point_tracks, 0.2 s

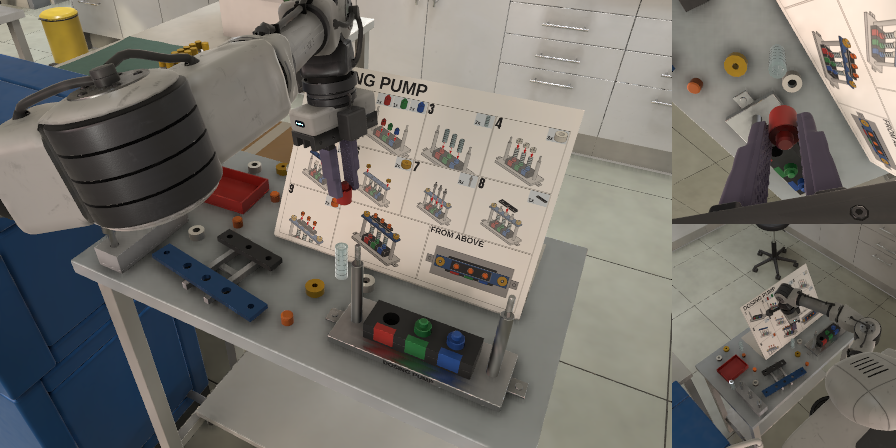R 10 -55 744, 12 86 49, 74 -41 53, 21. Base. Camera 579, -1 -79 -61
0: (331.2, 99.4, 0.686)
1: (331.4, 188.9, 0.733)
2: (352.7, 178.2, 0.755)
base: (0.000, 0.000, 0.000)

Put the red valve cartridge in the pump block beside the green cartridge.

0: (358.4, 115.5, 0.648)
1: (359.4, 207.6, 0.698)
2: (376.3, 197.8, 0.716)
